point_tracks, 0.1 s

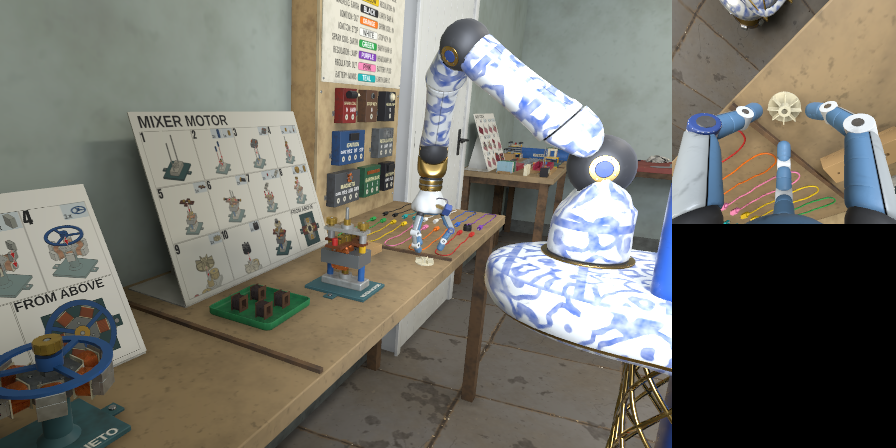R 239 55 1284, -3 97 25, -98 -8 19, 56, tips 0 -36 146, 31 18 146, -31 18 146. Base. Camera 412, 3 -97 -25
0: (428.5, 199.4, 1.254)
1: (439.6, 244.9, 1.277)
2: (410.6, 242.4, 1.292)
3: (0.000, -0.036, 0.146)
4: (0.031, 0.018, 0.146)
5: (-0.031, 0.018, 0.146)
base: (0.000, 0.000, 0.000)

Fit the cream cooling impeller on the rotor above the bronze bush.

0: (427.7, 205.5, 1.258)
1: (438.5, 250.5, 1.283)
2: (409.6, 248.4, 1.293)
